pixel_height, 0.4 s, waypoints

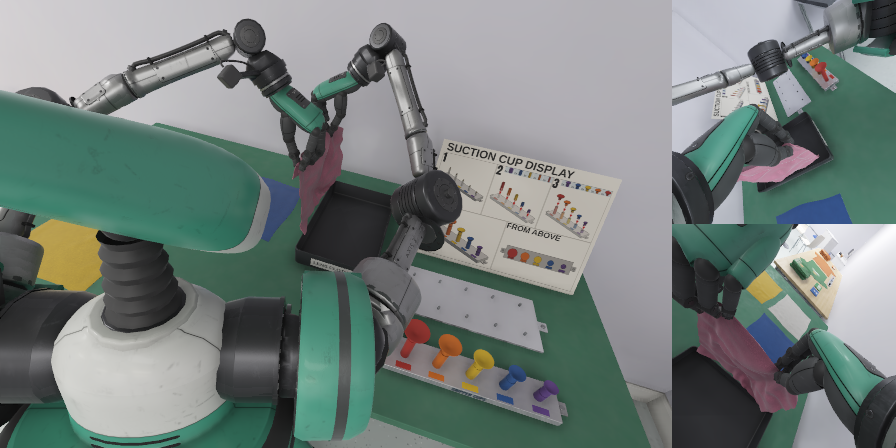R 15 345 705, 0 100 0, -100 0 9, 0, tips 15 37 124, 23 49 125, 5 48 126, -13 47 122, -28 49 109. L -30 341 553, 0 100 1, -96 0 28, 0, tips 14 -39 125, 22 -52 126, 4 -52 126, -13 -47 122, -28 -49 109. Base. Camera 619, 8 67 74, 99 -11 0

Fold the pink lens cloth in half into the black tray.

R334137258500499499500t502517494i497490496m500494497r500500500l500500500 L312169262500500500500t503478492i498512495m500505498r500499500l500500500 B500500500
